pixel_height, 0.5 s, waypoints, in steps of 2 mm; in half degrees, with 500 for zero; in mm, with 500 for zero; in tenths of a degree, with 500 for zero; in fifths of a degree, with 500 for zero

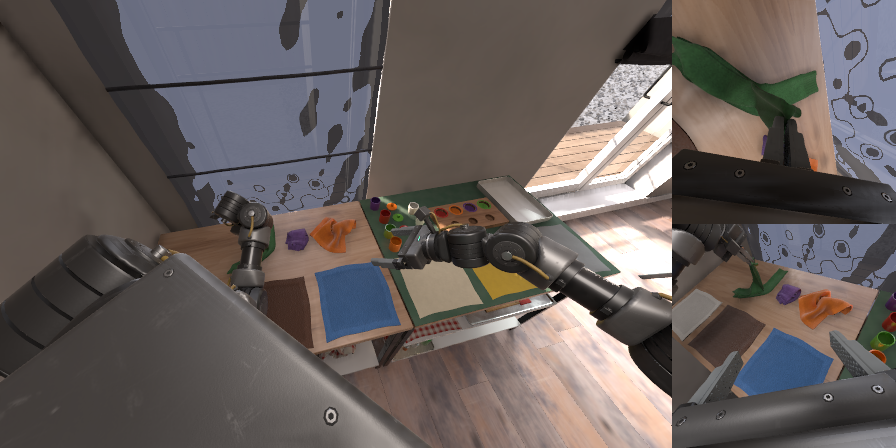R 138 531 384, -65 62 45, 57 0 82, 110. L -294 660 563, -3 90 43, 29 -40 87, 4. Base. Head 34 49. Camera 1535, 0 75 66, 100 0 0

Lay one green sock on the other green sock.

R386245502 L264224401495460485502 B500500500 E500500
